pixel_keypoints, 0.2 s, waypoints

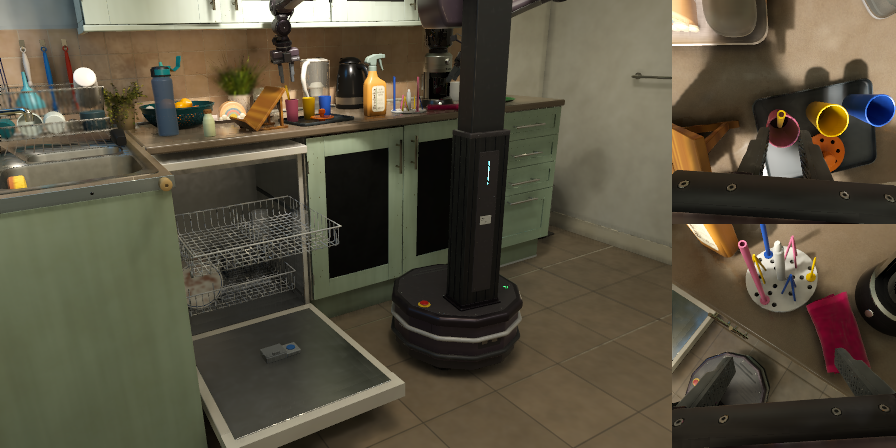R 511 -640 2274, -43 76 48, 41 -31 86, 110. L -202 -603 2156, 7 87 49, 93 -24 29, 32. Base. Camera 1219, -3 -94 -33

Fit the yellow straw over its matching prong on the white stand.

R629244500611283500617280500 L449250509458293509446296509 B500500500
